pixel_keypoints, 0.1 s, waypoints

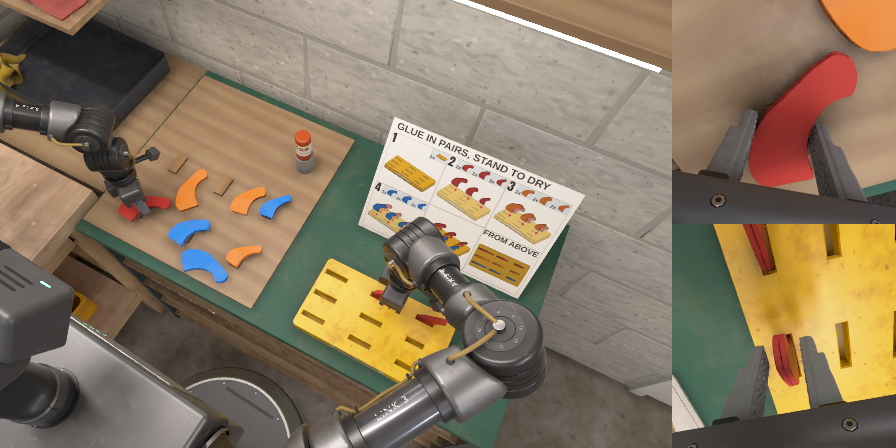R 131 161 1074, -2 44 90, -47 79 -40, 28. L -490 -57 1232, -1 44 90, 46 80 -39, 45. Base. Camera 1116, 1 -44 -90

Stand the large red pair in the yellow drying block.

R566576487564591488555618488 L286423489308474491301447489 B500500499
